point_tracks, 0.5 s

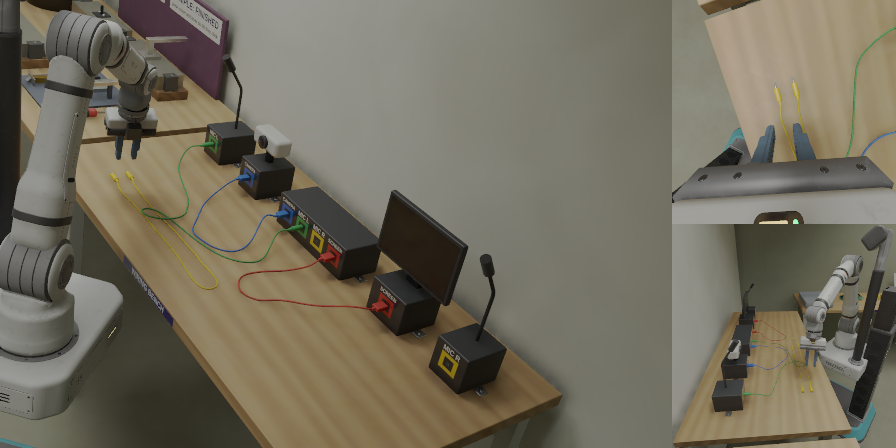R -497 -167 1953, -28 70 66, 90 -5 44, 25. Base. Camera 1027, 20 -85 -49
0: (131.3, 112.6, 1.874)
1: (115.5, 152.4, 1.943)
2: (134.7, 152.2, 1.963)
base: (0.000, 0.000, 0.000)

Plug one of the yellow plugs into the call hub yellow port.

0: (138.8, 119.5, 1.951)
1: (121.0, 156.3, 2.020)
2: (138.5, 154.5, 2.045)
